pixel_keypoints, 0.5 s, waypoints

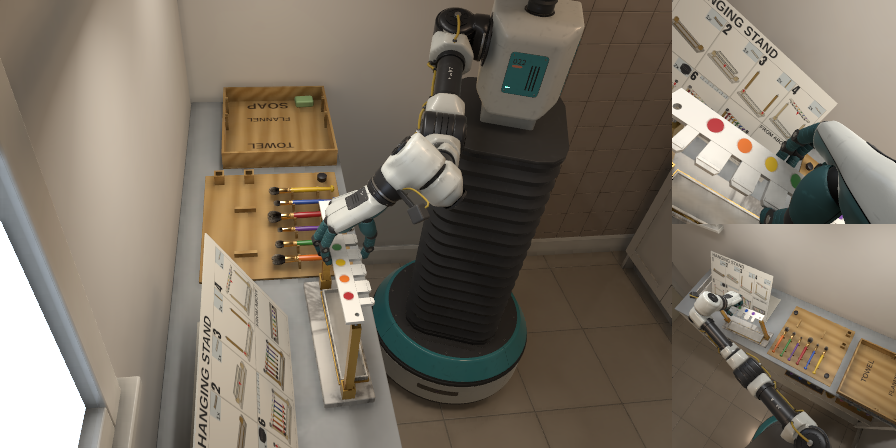R 16 54 1054, -8 73 68, -98 7 -18, 51, tips 15 11 124, 24 77 126, 6 77 126, -10 42 56, -22 42 51. Base. Camera 1016, 6 -73 -68

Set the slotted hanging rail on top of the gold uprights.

R514475507522546505492550507t502514499i499494499m499492497r500500500l501499501 B500500500
